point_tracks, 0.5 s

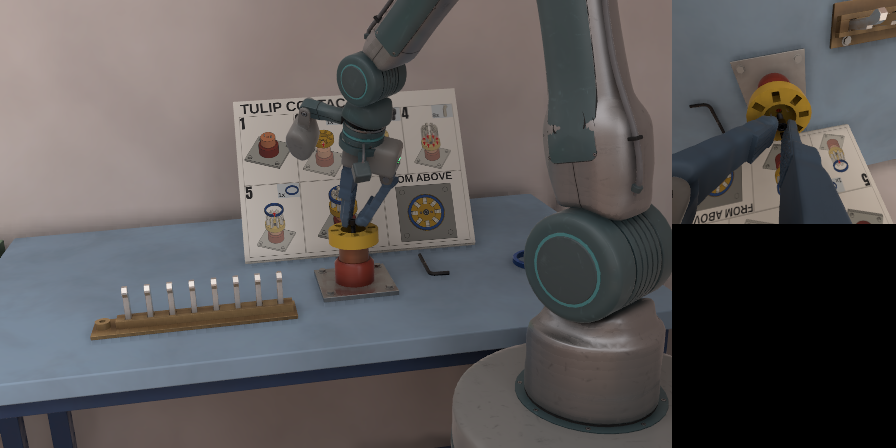R 25 -11 1228, -10 80 59, -95 -26 19, 10. Camera 491, -4 -95 -32
0: (359.5, 151.9, 1.158)
1: (359.1, 218.3, 1.226)
2: (341.5, 213.5, 1.231)

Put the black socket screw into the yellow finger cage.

0: (359.8, 155.5, 1.159)
1: (356.5, 220.9, 1.228)
2: (344.7, 217.6, 1.232)
